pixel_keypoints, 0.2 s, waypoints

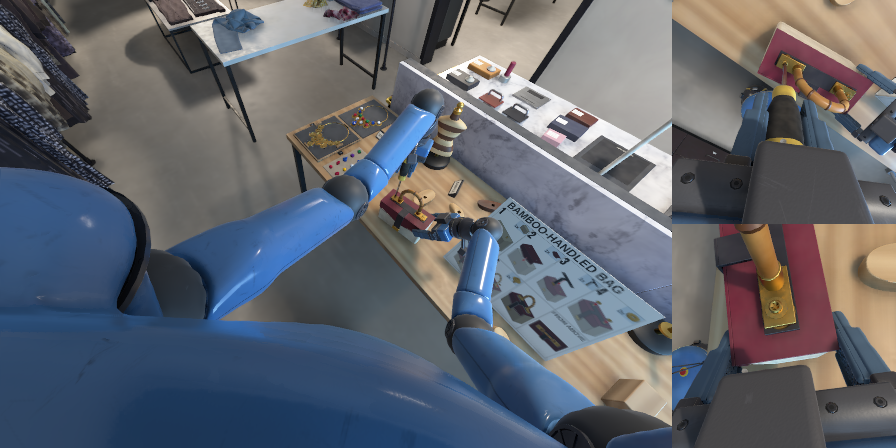R 319 4 893, -50 -6 87, 70 -62 36, 83. L 219 -173 785, 0 50 87, 89 40 -23, 30. Base. Head 18 60. Camera 1719, 0 -50 -87

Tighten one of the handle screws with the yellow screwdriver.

R616504500579511502593488498 L577375503569421505565416501 B500500500 E499500
